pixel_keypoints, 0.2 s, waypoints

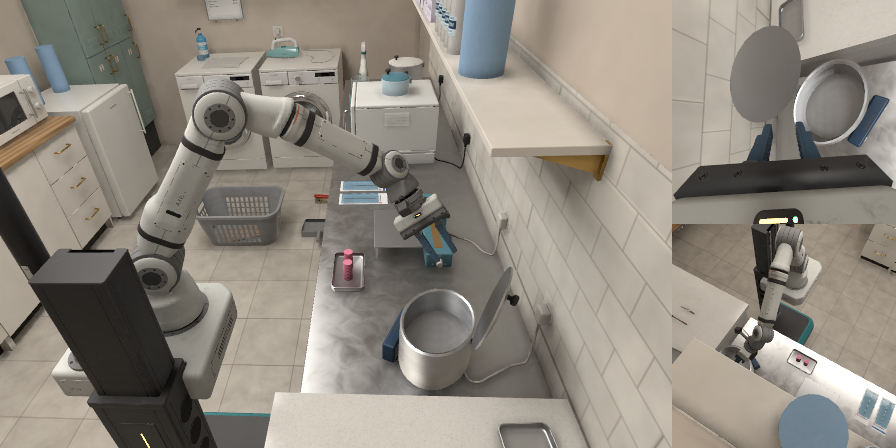R 242 63 980, 57 82 9, -80 52 29, 32. Camera 918, -6 -82 -58

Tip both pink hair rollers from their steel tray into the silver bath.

R559476549597526553580546545
